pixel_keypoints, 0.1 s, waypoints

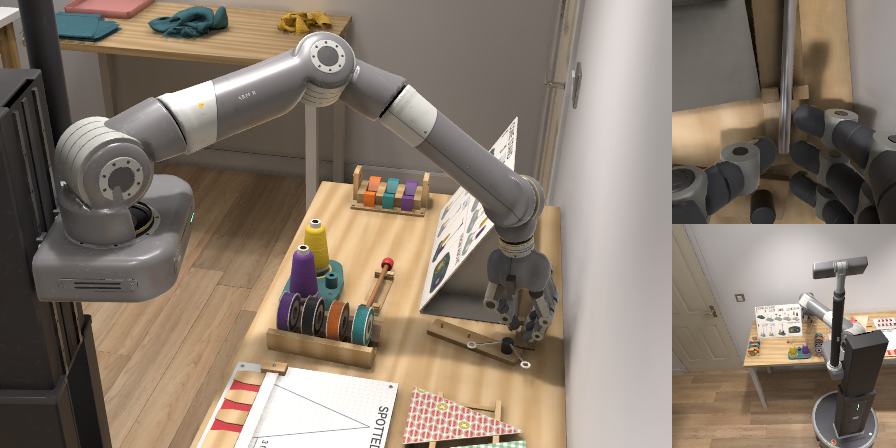R 353 184 1597, 18 81 56, 91 8 -41, 10, tips 0 -18 176, 30 16 178, 0 16 178, -30 16 178. Base. Camera 1010, 1 -86 -51

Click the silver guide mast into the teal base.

R681570500679643499689645501t500505500i500494500m500495500r500495500 B500500500
